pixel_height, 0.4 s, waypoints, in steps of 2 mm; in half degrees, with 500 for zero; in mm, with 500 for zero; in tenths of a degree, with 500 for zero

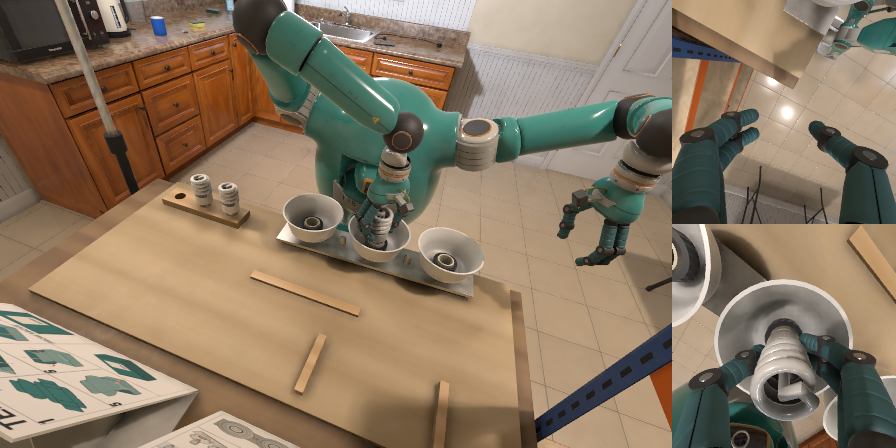R 142 476 538, 0 100 0, -92 0 -40, 35, tips 0 -27 145, 12 24 146, -12 25 146. L 507 398 445, 1 100 1, -8 -1 100, 55, tips 0 36 146, 12 -36 147, -12 -36 146. Base. Camera 1462, 6 65 75, 100 -9 0

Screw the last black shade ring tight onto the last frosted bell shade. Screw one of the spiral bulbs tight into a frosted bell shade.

R378229494500450500509t500497500i500505500m500505500 L575244532500500500501t500500500i500500500m500500500 B500500500
